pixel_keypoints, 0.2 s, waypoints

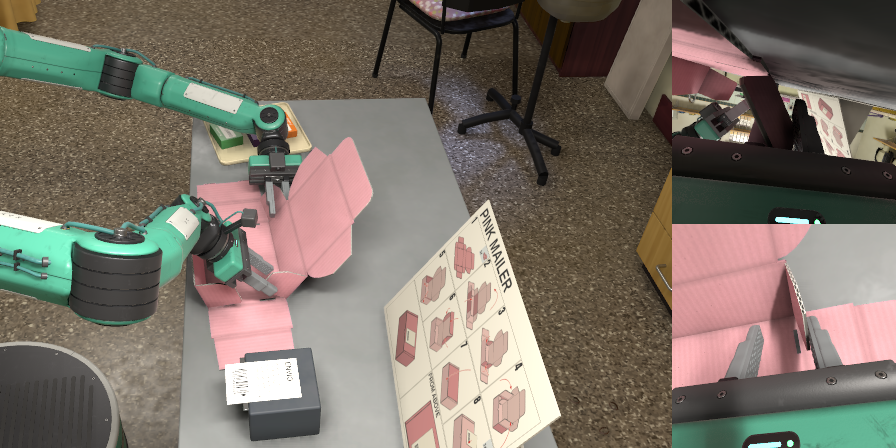R -126 100 1393, 62 50 60, 18 65 -73, 45. L -116 -28 1562, 12 90 -42, 98 -3 20, 19. Base. Camera 1847, 5 -75 -66

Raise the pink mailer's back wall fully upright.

R387521513426549519430598509 L434405500445480499433480501 B500500500
